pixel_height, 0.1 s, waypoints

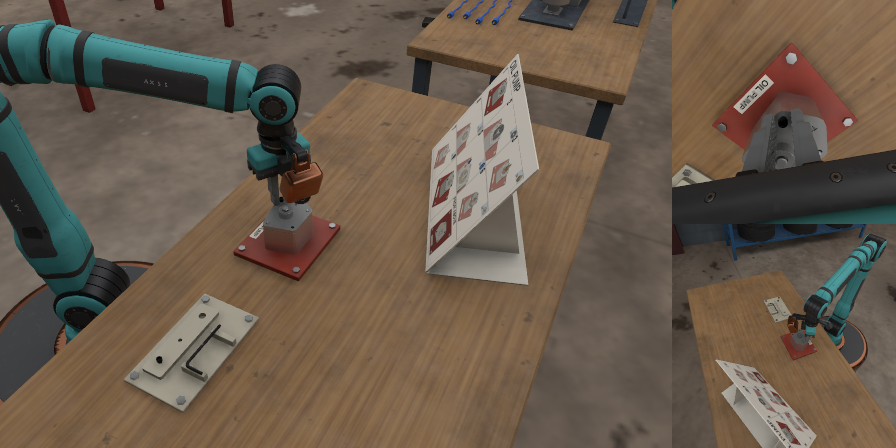R -102 728 911, -1 100 0, 86 1 52, 17. Camera 815, 1 66 75, 100 -1 0

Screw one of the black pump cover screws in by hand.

R280196087501374499500
